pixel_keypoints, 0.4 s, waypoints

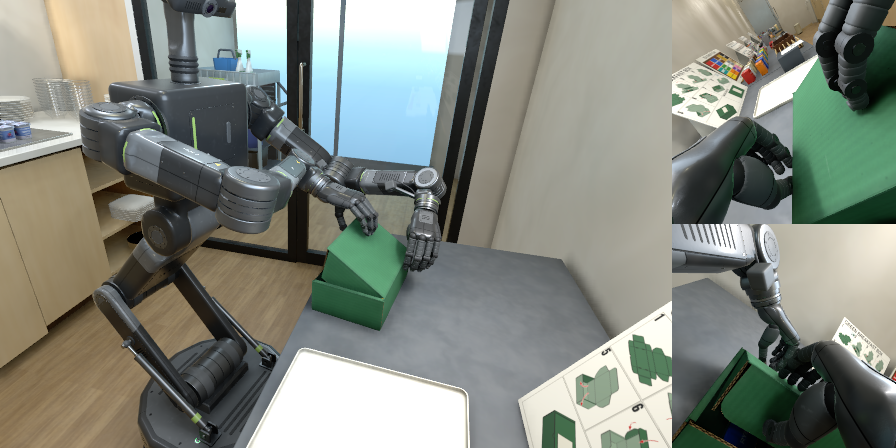R 60 15 945, 31 91 27, 88 -16 -46, 52, tips 14 12 124, 21 79 125, 4 79 125, -13 77 122, -27 79 109. L 180 98 930, -22 95 21, 12 -19 97, 8, tips 14 -35 124, 21 -58 126, 4 -59 125, -13 -59 122, -27 -61 109. Base. Camera 557, 5 -90 -43

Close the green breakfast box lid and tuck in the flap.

R506447505508516506536508500t501500500i500504500m500504500r500507500l500506500 L583490501570557497570560505t506500500i500500500m500501500l500499500 B500500500
